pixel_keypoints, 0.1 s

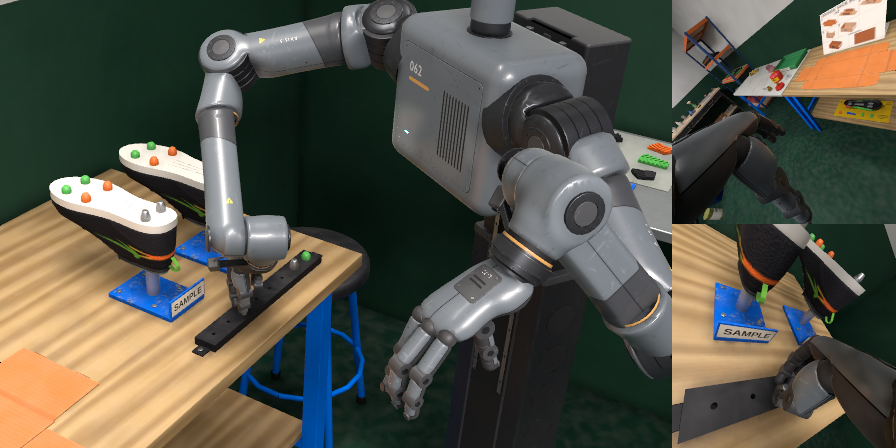R -173 145 1655, -6 88 48, -31 -47 83, 9, tips 17 33 123, 24 57 124, 6 59 124, -13 40 61. L 113 156 950, -5 87 49, 89 -18 42, 96, tips 17 13 122, 29 -106 123, 6 -107 125, -18 -107 121. Base. Camera 978, 5 -87 -49

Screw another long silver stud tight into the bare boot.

R405533501407622503404614499t501512496i500496499m500495498r500500497 L618576500
